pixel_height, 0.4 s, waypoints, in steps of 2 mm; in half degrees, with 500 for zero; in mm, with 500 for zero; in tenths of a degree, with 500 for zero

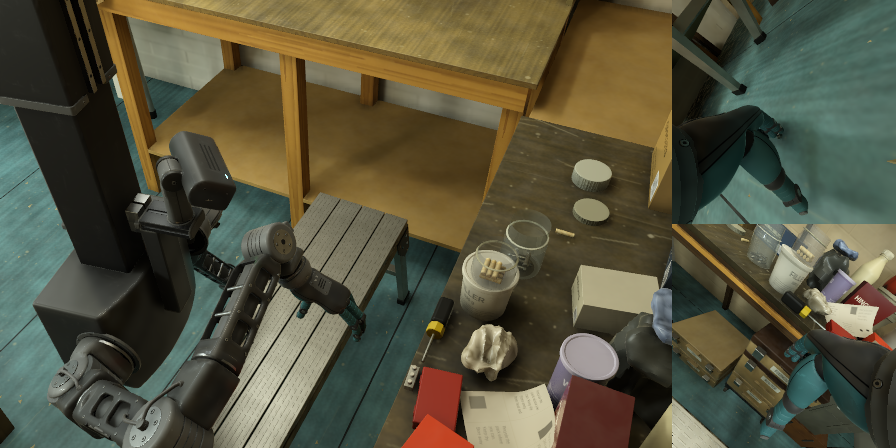R -13 988 744, 0 100 0, 97 0 -25, 96, tips 15 -12 123, 21 106 124, 4 106 125, -13 107 122. L -284 1807 1409, -20 97 13, -94 -15 -31, 96, tips 15 12 123, 21 -105 125, 4 -106 126, -12 -107 121. Base. Camera 1832, 0 70 71, 100 0 0

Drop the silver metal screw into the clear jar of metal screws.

R329319422 L249309012500500500500t500500500i500499500m501500500r500500500 B500500500
